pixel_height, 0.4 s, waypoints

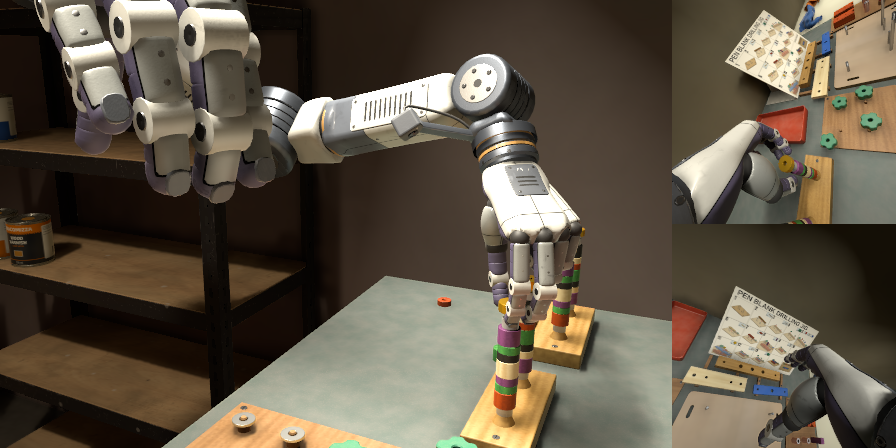R -74 32 258, 0 100 0, 69 0 -72, 96, tips 15 -12 123, 21 106 124, 4 106 125, -13 107 122, -28 104 102. L 172 236 587, 0 100 1, -18 -1 98, 29, tips 14 -25 124, 24 -69 126, 7 -69 125, -10 -40 60, -22 -40 54. Camera 387, 0 25 97, 100 0 0

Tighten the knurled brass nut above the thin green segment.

R154140355500501500500 L508303152500398500499t500499500i500500500m500500500r500500505l500501505
